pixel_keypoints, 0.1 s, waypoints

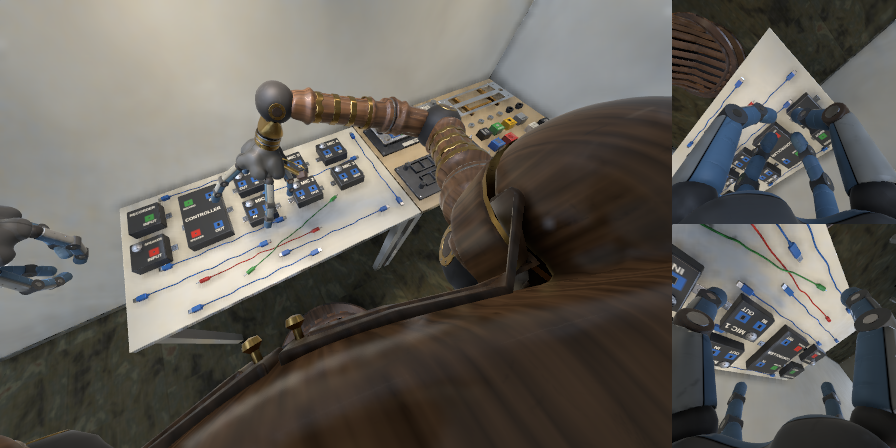R -240 -89 674, -39 60 70, -80 15 -58, 195, tips 0 -110 179, 109 0 179, 0 109 179, -109 0 179. L -593 87 484, -1 47 88, -89 40 -22, 36, tips 0 28 179, 28 0 179, 0 -28 179, -28 0 179. Base. Camera 759, 0 -47 -88

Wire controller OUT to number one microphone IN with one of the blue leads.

R413419512438462510364467496t500500500i500500500m500500500r500500500 L151526499214566502239551498t500500500i500500500m500500500r500500500 B500500500
